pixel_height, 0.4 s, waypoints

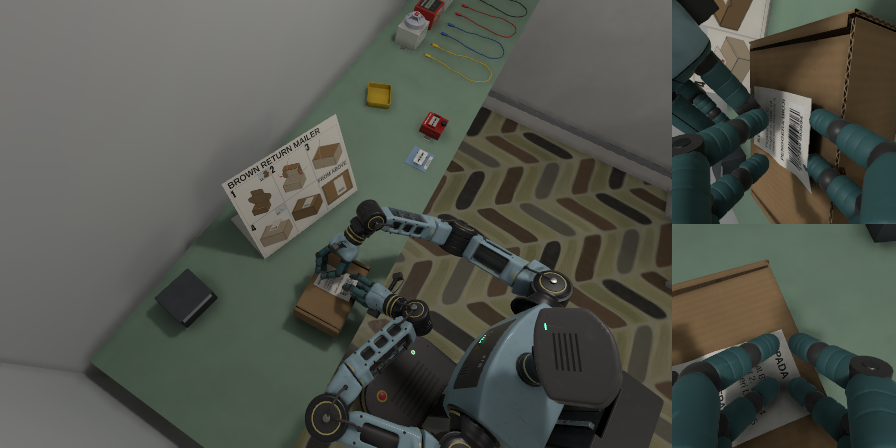R 43 978 345, -52 70 -48, -68 -1 73, 5, tips 18 -11 131, 19 11 131, -19 10 130, -19 -11 131. L 124 977 303, -64 56 52, 52 82 -23, 27, tips 19 25 131, 19 -18 130, -19 -19 130, -19 23 131. Base. Camera 1094, 7 89 45, 100 -8 0

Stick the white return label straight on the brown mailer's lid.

R323271107499502499499t500500500i500500499m500501502r500500500 L357287120500500500476t500487497i500515495m500514496r500482494 B500500500
